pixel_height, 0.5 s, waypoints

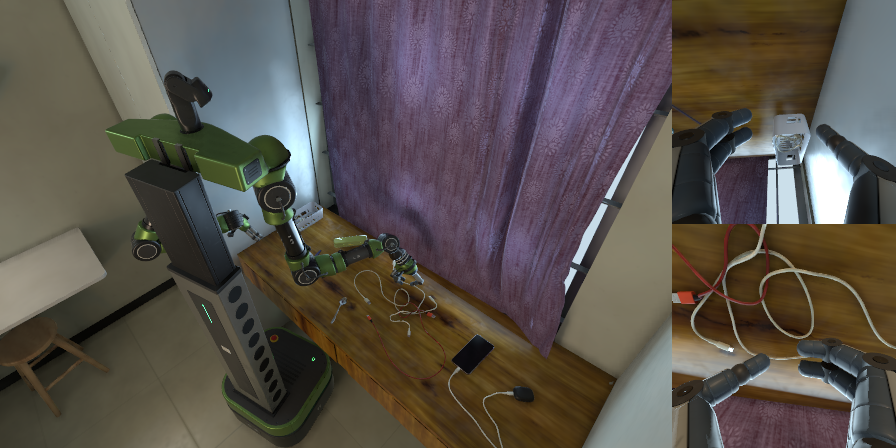R 190 1215 1030, 7 100 4, -85 4 53, 26, tips 0 -22 129, 12 21 130, -12 21 130. L -501 1138 1344, 31 89 35, -60 -11 79, 70, tips 0 44 144, 12 -43 145, -12 -43 145. Base. Camera 1279, -6 64 77, 100 9 0

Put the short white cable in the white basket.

R421295038495496509500t500500500i500500500m500499500 L254232141501500500501t500499500i500500500m500501500 B500501501
